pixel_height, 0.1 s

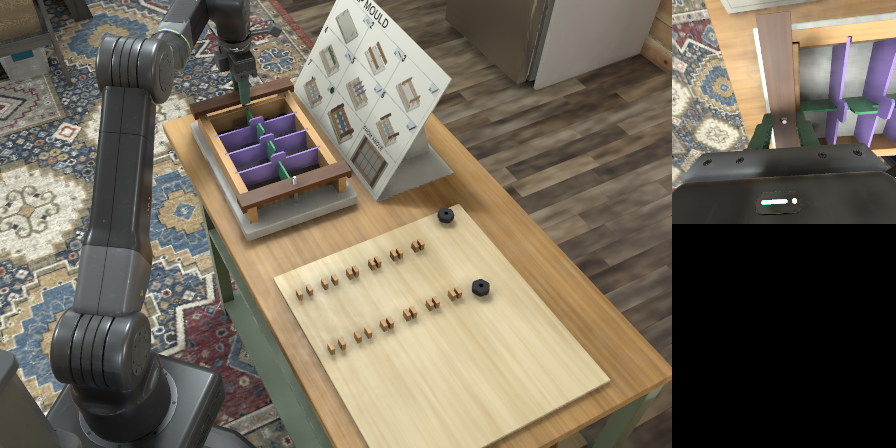R -215 987 1268, -1 100 0, 43 0 -90, 33. Base. Camera 1084, 0 75 67, 100 1 0

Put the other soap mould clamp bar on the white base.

R241094092500500500467 B500500500
